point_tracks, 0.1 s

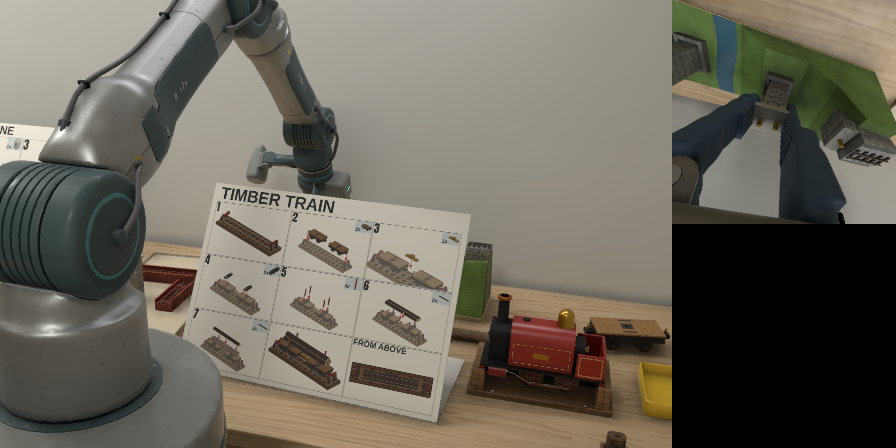R -21 28 1474, 10 80 60, -95 -11 31, 31. Base. Camera 1439, 1 -94 -33
0: (316.8, 186.6, 1.403)
1: (336.3, 239.1, 1.467)
2: (311.8, 236.1, 1.482)
base: (0.000, 0.000, 0.000)

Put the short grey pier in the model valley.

0: (316.9, 187.8, 1.404)
1: (334.1, 239.9, 1.469)
2: (314.1, 237.5, 1.481)
